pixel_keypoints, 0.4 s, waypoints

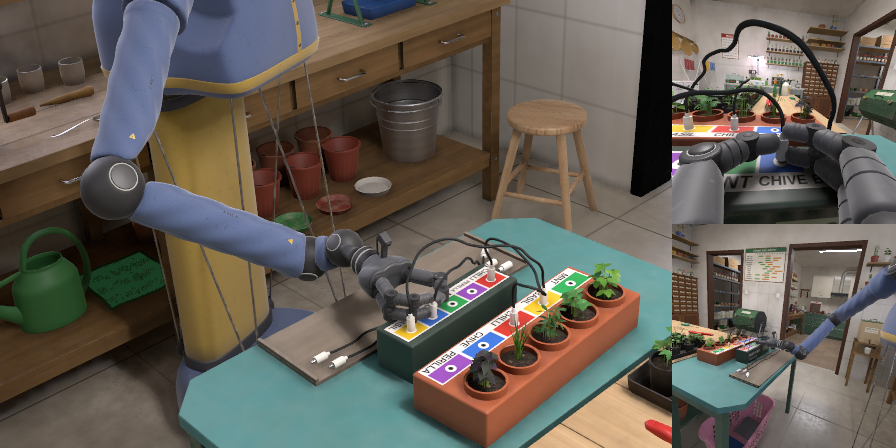R 174 146 1781, 60 37 -71, -80 32 -51, 3, tips 0 -16 159, 15 7 162, -15 12 161. Base. Camera 1878, -7 -88 -47

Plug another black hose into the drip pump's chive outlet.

R552587504598625504590630506t500524483i500480486m500480488 B500500500
